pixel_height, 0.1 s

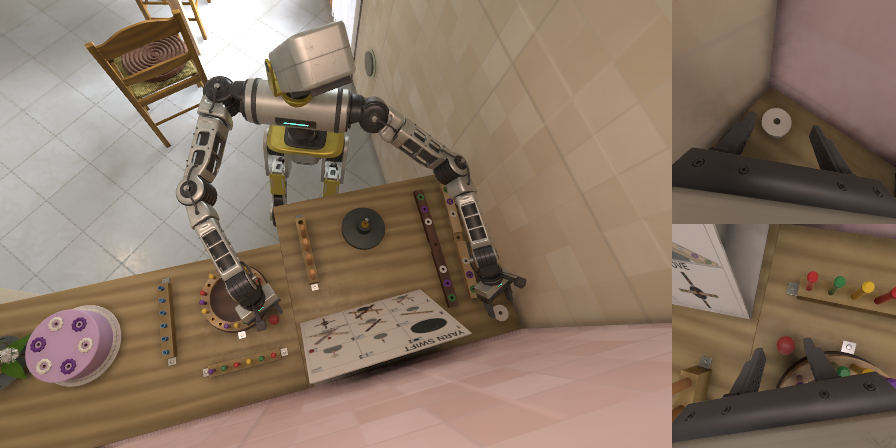R -141 1026 58, 25 92 -30, -78 0 -63, 54. L 584 1033 95, 47 64 -60, -79 -1 -62, 75. Base. Camera 1094, 5 94 33, 100 -6 0

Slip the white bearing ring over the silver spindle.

R270316068 L503306058500498499500 B500500500
